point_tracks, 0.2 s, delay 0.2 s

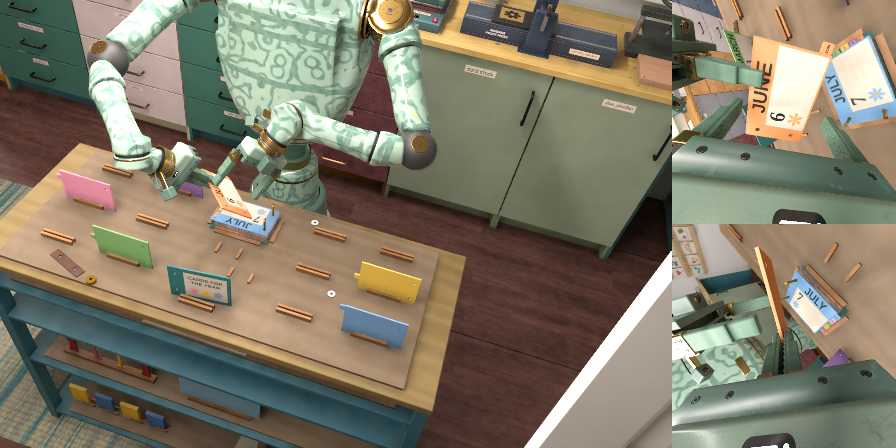R -297 -100 1412, 61 24 76, -65 70 30, 3. L -231 -86 1417, -63 71 31, 63 23 74, 110. Base. Camera 1166, 10 -69 -72
0: (166.2, 164.6, 1.321)
1: (211.2, 176.9, 1.408)
2: (205.3, 184.1, 1.415)
10: (266.9, 147.9, 1.380)
11: (256.5, 193.7, 1.465)
12: (215.1, 178.4, 1.368)
base: (0.000, 0.000, 0.000)

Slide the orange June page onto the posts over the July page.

0: (166.2, 164.6, 1.321)
1: (210.7, 177.4, 1.409)
2: (205.7, 183.6, 1.415)
10: (262.3, 152.2, 1.383)
11: (251.1, 197.0, 1.469)
12: (209.8, 181.3, 1.371)
